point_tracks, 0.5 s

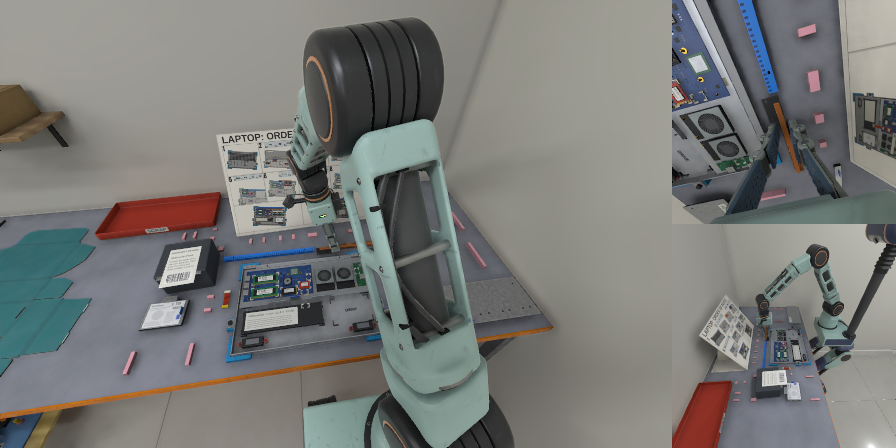R -6 54 742, 21 69 69, -14 -68 72, 19. Base. Camera 1384, 0 -72 -69
0: (322.7, 211.8, 0.659)
1: (333.7, 246.2, 0.728)
2: (331.9, 236.4, 0.756)
base: (0.000, 0.000, 0.000)

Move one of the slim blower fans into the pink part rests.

0: (321.4, 211.4, 0.609)
1: (331.3, 254.5, 0.665)
2: (327.7, 233.3, 0.721)
